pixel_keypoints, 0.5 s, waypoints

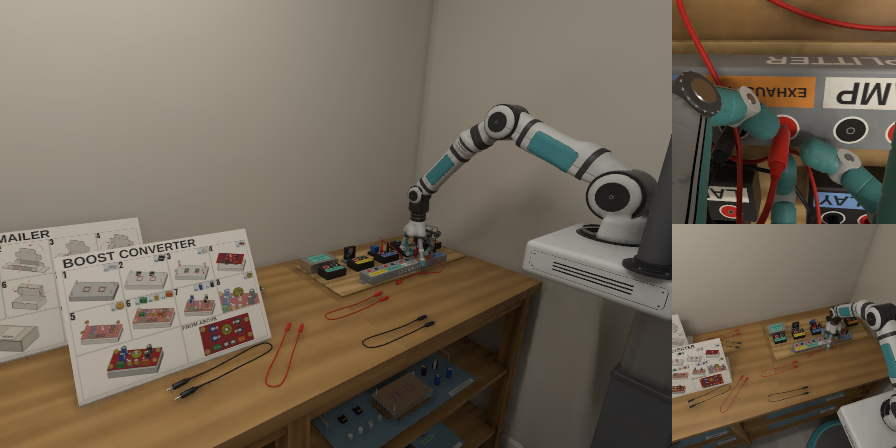R 320 124 1470, 1 94 33, -95 -9 29, 21, tips 0 -19 133, 111 -36 131, 11 15 132, -11 15 132, -110 -35 132. Base. Camera 570, 4 -96 -28

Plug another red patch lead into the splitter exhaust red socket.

R581494497582536498575536496t500500500i503499497m500501500r500501500l493496491 B500500500
